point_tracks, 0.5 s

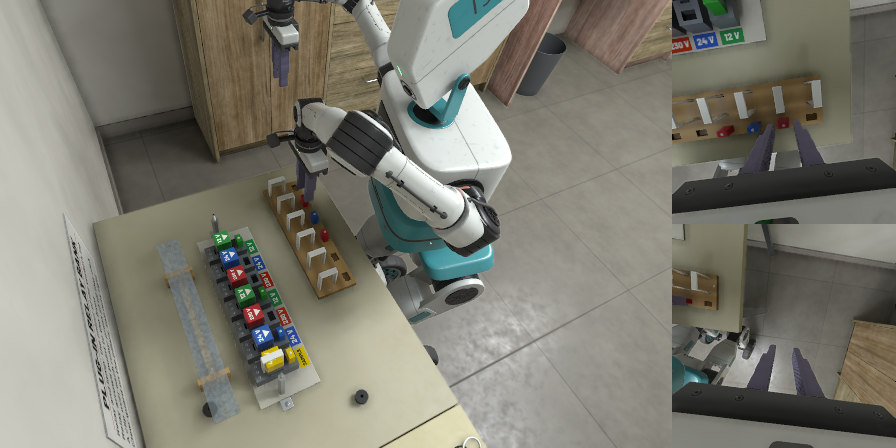R -155 -409 1244, -10 60 79, -45 -74 50, 31. L -81 -87 1171, -10 59 80, -45 -74 50, 35. Base. Camera 952, 10 -60 -80
0: (279.3, 36.6, 1.149)
1: (283.0, 81.8, 1.231)
2: (276.0, 71.4, 1.257)
10: (306.4, 157.2, 1.075)
11: (299.8, 182.4, 1.184)
12: (308.6, 197.3, 1.157)
base: (0.000, 0.000, 0.000)

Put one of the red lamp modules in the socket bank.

0: (279.3, 36.6, 1.149)
1: (282.9, 81.9, 1.231)
2: (276.0, 71.5, 1.257)
10: (305.9, 166.7, 1.100)
11: (299.7, 190.5, 1.209)
12: (308.3, 205.2, 1.181)
